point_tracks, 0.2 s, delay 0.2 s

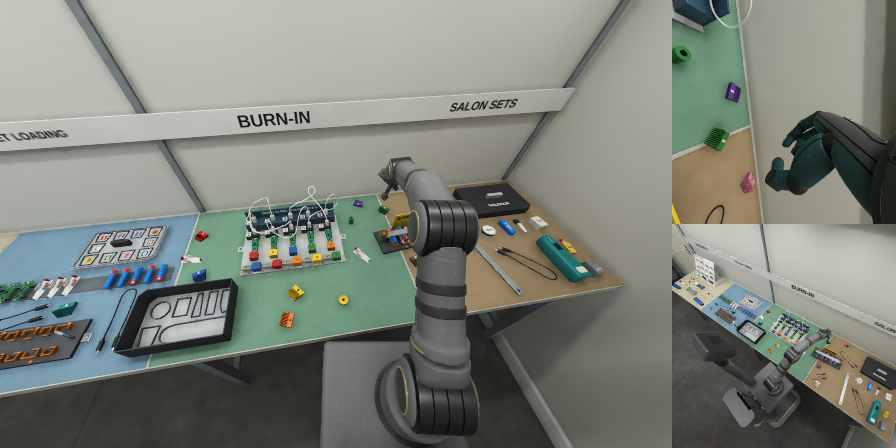R 207 -145 839, 47 36 81, -49 -65 58, 10, tips 14 23 90, 14 56 92, 5 36 62. Base. Head 0 48. Camera 698, 0 -67 -74
0: (380.3, 166.2, 0.742)
1: (392.8, 186.5, 0.830)
2: (387.7, 182.1, 0.848)
3: (0.014, 0.023, 0.090)
4: (0.014, 0.056, 0.092)
5: (0.005, 0.036, 0.062)
base: (0.000, 0.000, 0.000)
head: (0.000, 0.839)

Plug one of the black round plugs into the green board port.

0: (380.4, 166.2, 0.743)
1: (392.9, 186.5, 0.831)
2: (387.7, 182.1, 0.848)
3: (0.015, 0.023, 0.091)
4: (0.014, 0.055, 0.092)
5: (0.005, 0.037, 0.062)
base: (0.018, -0.017, -0.217)
